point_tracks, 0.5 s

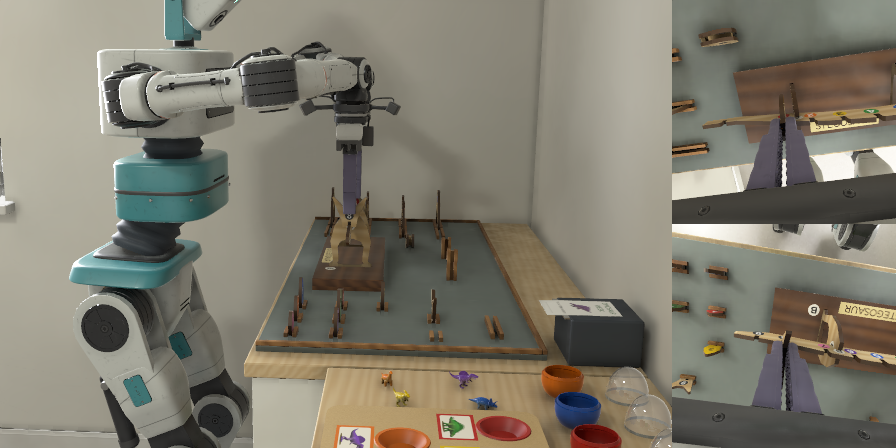R 27 -33 1591, -1 98 21, 7 -21 98, 5. L 44 -72 1860, -1 98 21, -7 21 -98, 5. Base. Camera 466, 1 -98 -20
0: (349.4, 145.2, 1.566)
1: (348.2, 207.4, 1.578)
2: (348.9, 205.0, 1.603)
10: (355.3, 139.2, 1.835)
11: (354.1, 192.4, 1.848)
12: (354.6, 190.5, 1.872)
base: (0.000, 0.000, 0.000)

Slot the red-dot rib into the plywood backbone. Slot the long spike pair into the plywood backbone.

0: (349.5, 156.1, 1.569)
1: (348.1, 217.8, 1.584)
2: (348.6, 215.8, 1.604)
10: (355.3, 141.0, 1.835)
11: (354.2, 194.0, 1.850)
12: (354.6, 192.5, 1.870)
